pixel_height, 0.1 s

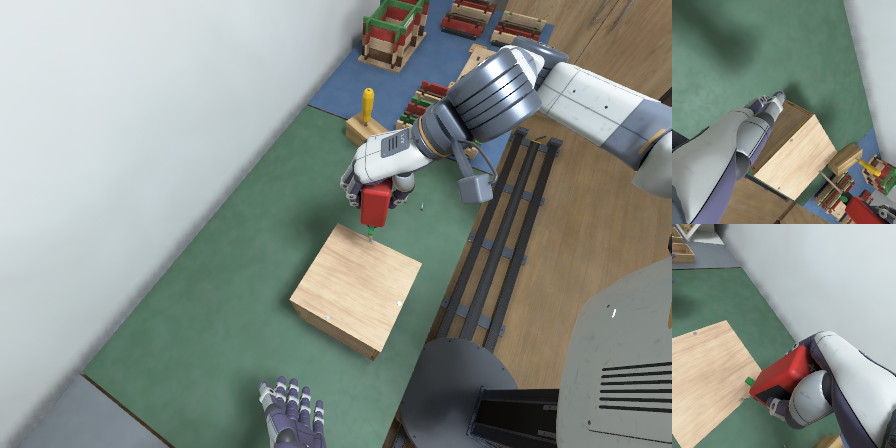R 50 431 270, -1 100 1, -100 -1 9, 35, tips 16 23 124, 20 74 125, 3 72 125, -12 65 122, -27 68 109. L -51 489 35, 31 15 94, 42 -91 1, 30, tips 55 -104 75, 27 -144 97, 4 -154 102, -18 -145 97, -40 -123 85. Base. Camera 773, -3 88 47, 100 3 0

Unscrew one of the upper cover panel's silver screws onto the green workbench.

R375204332500500499485t503538485i500474492m501484494r500500500l500500500 L311364283500500500501t501500500i500500500m500501500r500500500l500499499 B500500500
